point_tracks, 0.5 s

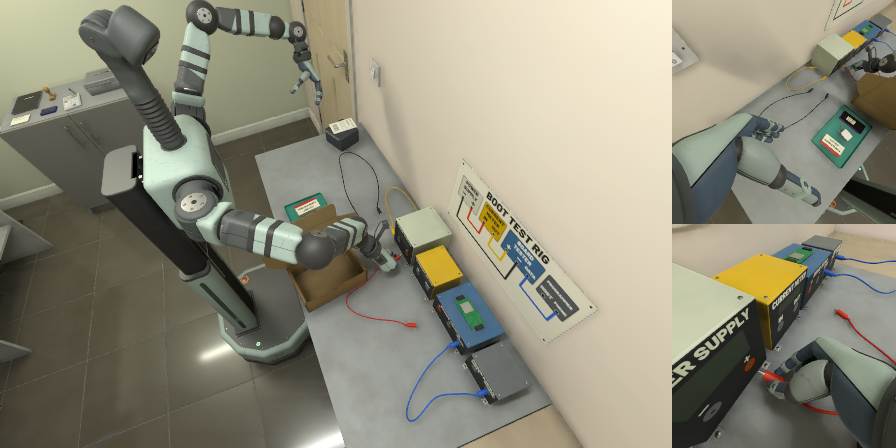R 208 119 1117, 51 1 86, 44 86 -27, 2, tips 13 28 105, 13 49 106, 6 37 54, -9 35 48. L -108 -457 1163, -36 91 23, -87 -24 -43, 81, tips 13 10 103, 18 -89 104, 3 -89 105, -11 -90 102. Base. Camera 1034, -10 -58 -81
0: (381.8, 260.7, 1.014)
1: (393.6, 254.8, 1.120)
2: (396.8, 260.5, 1.114)
3: (0.013, 0.028, 0.105)
4: (0.013, 0.049, 0.106)
5: (0.006, 0.037, 0.054)
6: (-0.009, 0.035, 0.048)
10: (316.3, 61.8, 1.136)
11: (291.8, 90.0, 1.142)
12: (317.3, 101.4, 1.185)
13: (0.013, 0.010, 0.103)
14: (0.018, -0.089, 0.104)
15: (0.003, -0.089, 0.105)
16: (-0.011, -0.090, 0.102)
base: (0.000, 0.000, 0.000)

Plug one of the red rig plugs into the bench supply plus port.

0: (381.2, 253.4, 1.002)
1: (388.7, 255.0, 1.114)
2: (390.4, 260.5, 1.108)
3: (0.013, 0.037, 0.102)
4: (0.014, 0.041, 0.103)
6: (-0.008, 0.035, 0.048)
